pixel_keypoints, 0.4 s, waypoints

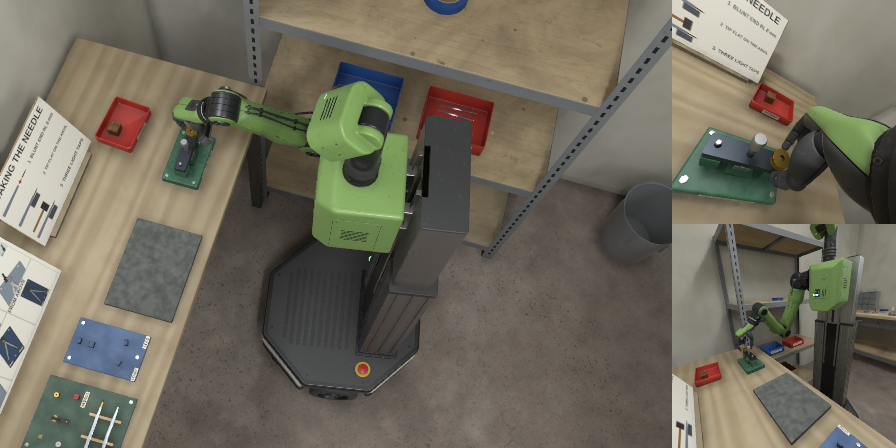R -364 -236 1875, -6 35 93, -86 -50 13, 22, tips 15 21 124, 15 73 125, 6 43 74, -10 40 66. Base. Camera 1774, 7 -36 -93

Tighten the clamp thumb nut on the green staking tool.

R347332498362363501350357499t500505500i500491500m500500500r500501500 B500500500
